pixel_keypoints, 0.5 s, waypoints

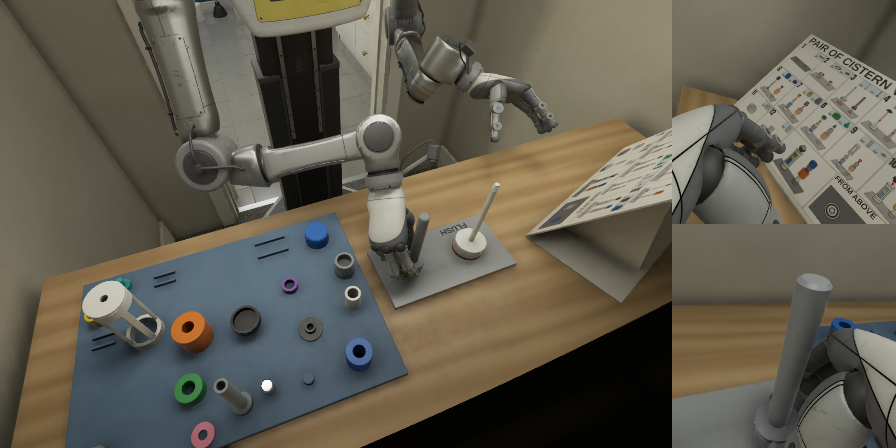R 140 68 652, 42 65 64, -29 76 -58, 32, tips 14 25 134, 26 73 136, 7 72 136, -11 47 60. L 391 -198 727, 25 95 -17, -96 23 -13, 104, tips 9 10 133, 25 -112 135, 6 -113 135, -11 -113 131. Base. Camera 600, -3 -61 -79

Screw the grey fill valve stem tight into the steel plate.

R555489502577533504572571499t500499500i500501500m500501500r499499500 L666282500658366500711349500i500500500m500500500 B500501500
